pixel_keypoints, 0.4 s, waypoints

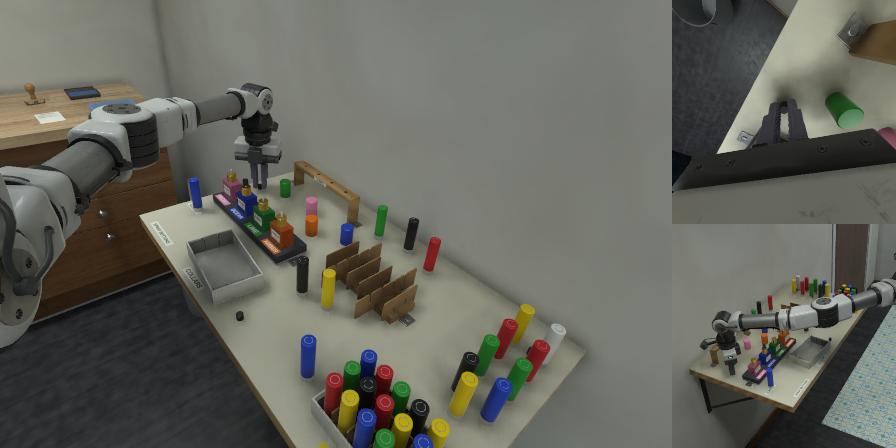R -204 -109 1024, -7 83 56, 99 10 -2, 12. Base. Camera 521, 7 -82 -56

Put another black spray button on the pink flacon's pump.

R417337449415405452422406452
